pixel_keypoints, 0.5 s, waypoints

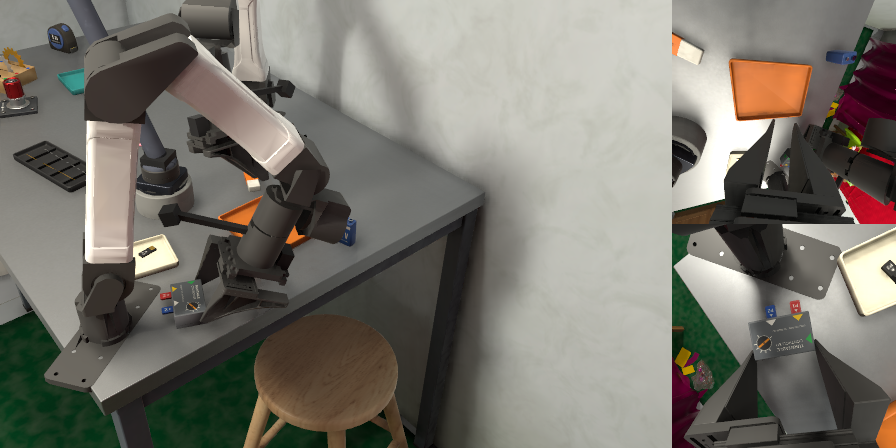R -190 105 923, -45 78 45, -28 -59 75, 75. L -122 -83 1028, 15 92 36, 59 21 -78, 24. Camera 660, 2 -80 -60

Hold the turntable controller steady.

R399511500371636506364580494 L408311500
